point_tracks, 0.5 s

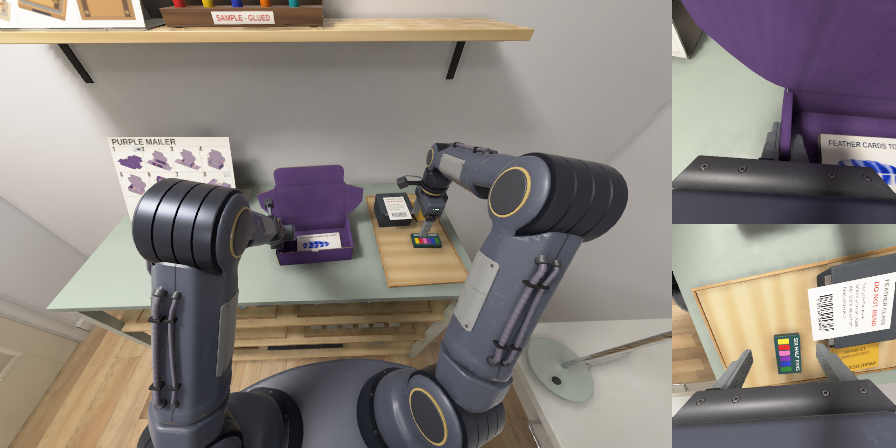R 264 -8 707, -1 68 74, 2 -73 68, 88. L -189 42 783, -6 12 99, 100 -7 7, 9. Base. Camera 1471, 0 -68 -74
0: (430.8, 190.6, 0.619)
1: (422.8, 233.5, 0.671)
2: (414.7, 208.6, 0.743)
10: (273.7, 232.4, 0.664)
11: (285.2, 234.8, 0.784)
12: (276.8, 235.5, 0.782)
base: (0.000, 0.000, 0.000)

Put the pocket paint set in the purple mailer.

0: (447.6, 193.1, 0.628)
1: (438.4, 235.2, 0.680)
2: (429.5, 210.6, 0.753)
10: (274.3, 233.2, 0.666)
11: (285.4, 235.3, 0.786)
12: (277.8, 235.9, 0.784)
